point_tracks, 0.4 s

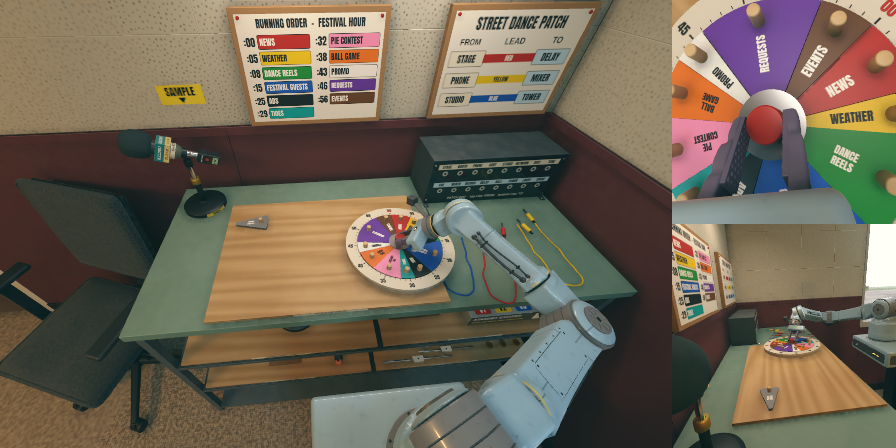R 210 33 872, -60 25 76, 51 -60 61, 30. Camera 702, 0 -71 -70
0: (436.7, 223.8, 0.781)
1: (399.8, 238.7, 0.856)
2: (405.7, 228.6, 0.887)

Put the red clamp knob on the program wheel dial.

0: (431.9, 231.6, 0.758)
1: (402.1, 235.9, 0.864)
2: (406.8, 233.3, 0.872)
